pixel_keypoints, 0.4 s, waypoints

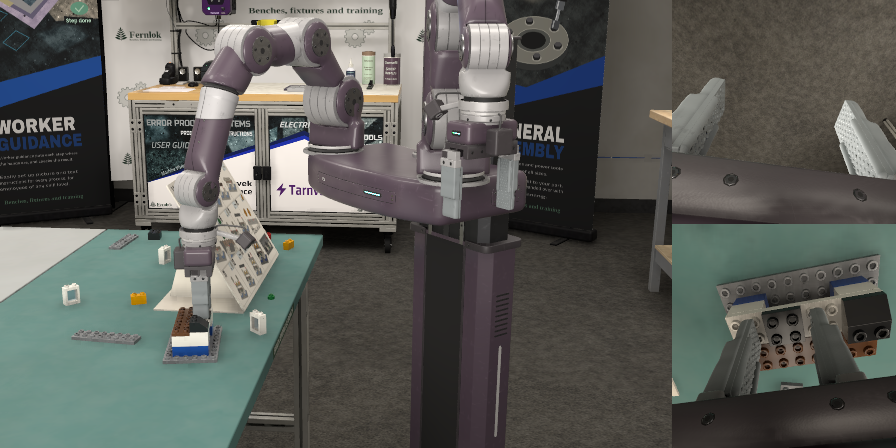R -248 154 1548, 0 97 24, 8 24 -97, 44. L 208 -28 1213, 0 97 24, 84 -13 53, 94. Base. Camera 1360, 0 -97 -25

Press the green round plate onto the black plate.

R371502510375587510371603510 L644347500 B500500500
